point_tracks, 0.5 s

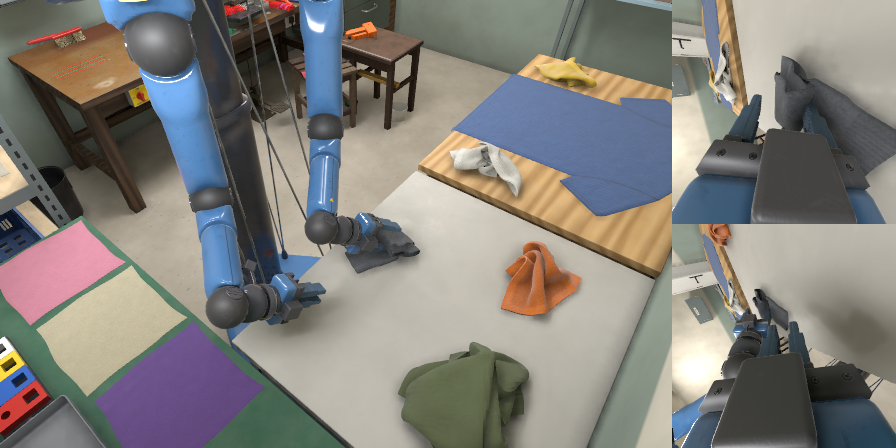R -44 151 947, 68 1 73, -41 83 37, 17. L 134 35 1129, 75 11 65, -49 76 43, 62. Base. Camera 1047, -3 -69 -72
0: (271.3, 299.4, 0.859)
1: (318.1, 286.0, 0.940)
2: (311.4, 299.1, 0.954)
10: (353.2, 231.7, 1.051)
11: (378.3, 248.0, 1.146)
12: (395.4, 224.4, 1.111)
base: (0.000, 0.000, 0.000)

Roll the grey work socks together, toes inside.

0: (271.3, 299.5, 0.859)
1: (318.1, 286.1, 0.940)
2: (311.4, 299.2, 0.954)
10: (345.4, 234.0, 1.042)
11: (371.5, 250.1, 1.138)
12: (388.4, 226.4, 1.103)
